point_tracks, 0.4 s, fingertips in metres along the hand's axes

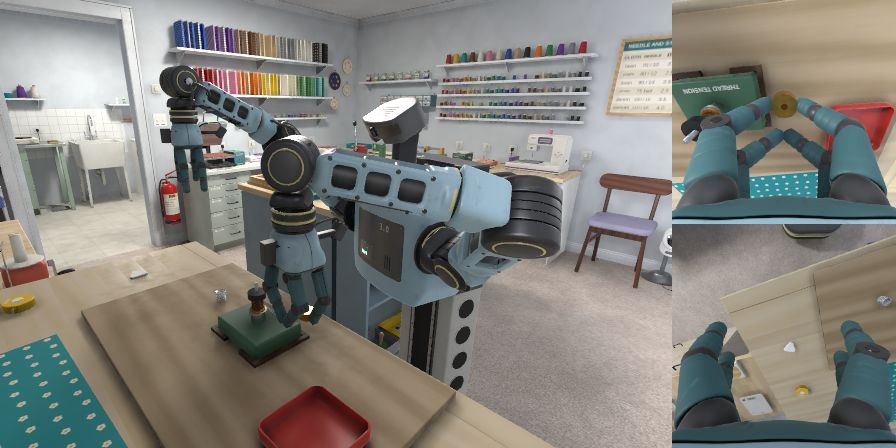R -344 -102 875, -1 95 31, 46 27 -84, 112, tips 19 -66 131, 19 66 131, -19 66 131, -19 -66 131. L -59 132 537, -1 95 31, 63 25 -74, 21, tips 18 19 131, 19 -18 131, -19 -7 127, -19 7 127. Base. Camera 384, 1 -95 -31
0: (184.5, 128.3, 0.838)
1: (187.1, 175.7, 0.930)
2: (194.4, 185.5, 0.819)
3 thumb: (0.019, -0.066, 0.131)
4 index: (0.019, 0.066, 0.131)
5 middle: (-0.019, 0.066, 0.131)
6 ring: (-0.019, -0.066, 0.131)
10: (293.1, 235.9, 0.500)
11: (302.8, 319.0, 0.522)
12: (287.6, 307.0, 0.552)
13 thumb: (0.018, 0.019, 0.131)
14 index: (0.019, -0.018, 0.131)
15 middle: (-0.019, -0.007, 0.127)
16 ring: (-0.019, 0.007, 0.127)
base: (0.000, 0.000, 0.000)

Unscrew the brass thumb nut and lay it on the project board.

0: (184.5, 128.4, 0.838)
1: (187.0, 175.7, 0.930)
2: (194.4, 185.5, 0.819)
10: (307.0, 280.2, 0.509)
11: (311.4, 358.2, 0.535)
12: (305.7, 347.9, 0.558)
13 thumb: (0.018, 0.010, 0.127)
14 index: (0.019, -0.005, 0.126)
15 middle: (-0.019, -0.006, 0.127)
16 ring: (-0.019, 0.005, 0.127)
